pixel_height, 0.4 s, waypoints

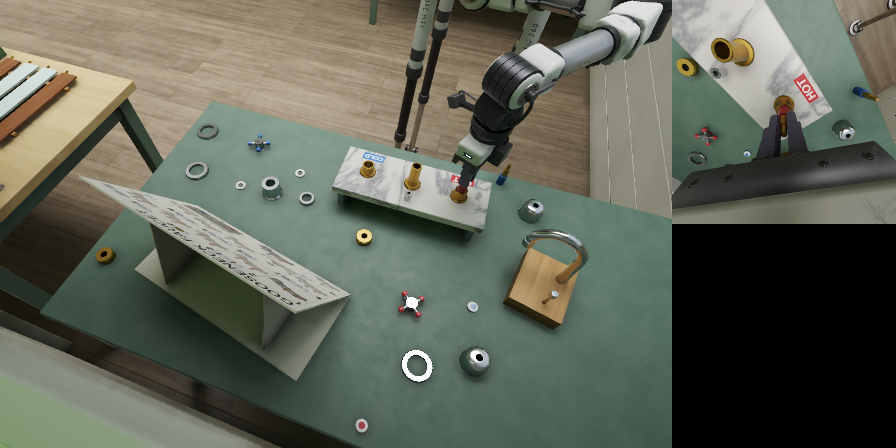R 261 580 482, 0 100 0, 69 1 72, 11. Base. Camera 719, 0 84 54, 100 0 0

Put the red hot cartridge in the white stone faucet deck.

R465180129500500500489
